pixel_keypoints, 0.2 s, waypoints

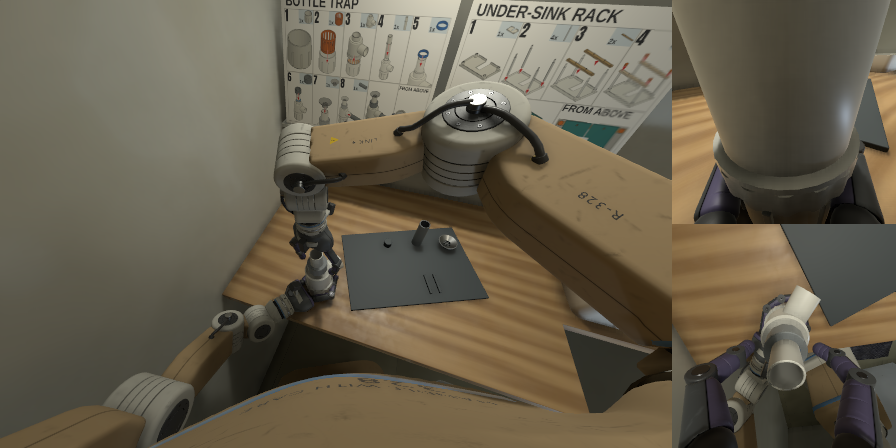R -48 95 554, 0 64 77, 87 38 -31, 68, tips 0 -42 146, 0 42 147. L -9 150 668, 79 -42 43, 61 62 -50, 1, tips 0 14 140, 0 -4 141. Base. Camera 638, 0 -63 -77

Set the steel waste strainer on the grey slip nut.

R475506479466542481494563484t500500500i500500500 L461607500497575503495572497t500480489i500515494 B500500500
